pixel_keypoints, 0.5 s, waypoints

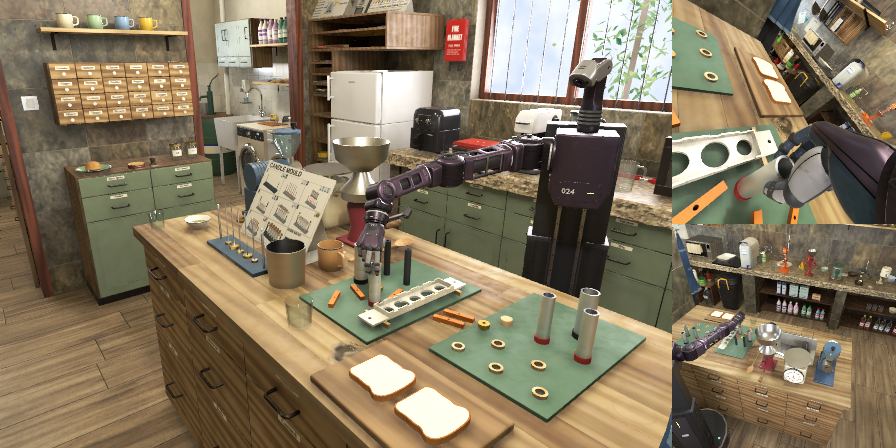R 103 116 1232, 1 94 33, -30 32 -90, 25, tips 14 18 105, 21 56 106, 1 55 105, -9 36 47, -18 35 43. Base. Camera 1537, -1 -94 -33

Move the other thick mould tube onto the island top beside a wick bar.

R549469477551528488545543468t499489500i499515500m502517500r500498506l500499505 B500500500
